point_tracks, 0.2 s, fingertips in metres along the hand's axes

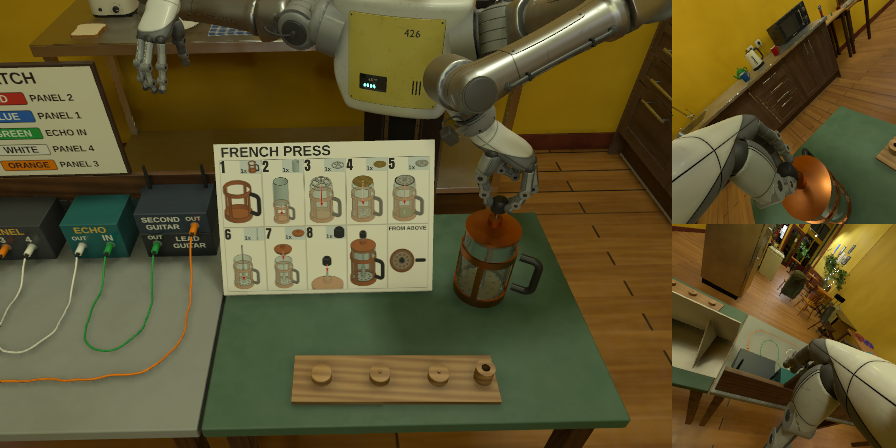R -337 -314 1073, 2 74 67, -30 64 -71, 104, tips 9 -10 133, 25 112 135, 7 113 135, -11 113 131. L 283 -40 894, 1 75 66, -98 -13 17, 18, tips 16 -34 133, 27 -67 134, 7 -70 135, -11 -47 60. Base. Camera 803, -2 -74 -67
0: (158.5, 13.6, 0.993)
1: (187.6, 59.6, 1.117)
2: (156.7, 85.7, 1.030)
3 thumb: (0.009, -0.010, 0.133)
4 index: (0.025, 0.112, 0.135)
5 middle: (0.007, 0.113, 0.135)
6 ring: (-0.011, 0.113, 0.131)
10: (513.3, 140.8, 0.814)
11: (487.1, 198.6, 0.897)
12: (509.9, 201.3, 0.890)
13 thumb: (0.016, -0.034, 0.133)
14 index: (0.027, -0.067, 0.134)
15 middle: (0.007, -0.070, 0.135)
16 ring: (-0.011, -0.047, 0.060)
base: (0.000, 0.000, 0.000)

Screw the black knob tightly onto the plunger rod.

0: (158.4, 13.5, 0.993)
1: (187.6, 59.5, 1.117)
2: (156.7, 85.5, 1.030)
10: (514.1, 139.5, 0.812)
11: (493.2, 199.8, 0.890)
12: (505.9, 198.0, 0.893)
13 thumb: (0.010, -0.062, 0.122)
14 index: (0.024, -0.056, 0.131)
15 middle: (0.006, -0.054, 0.127)
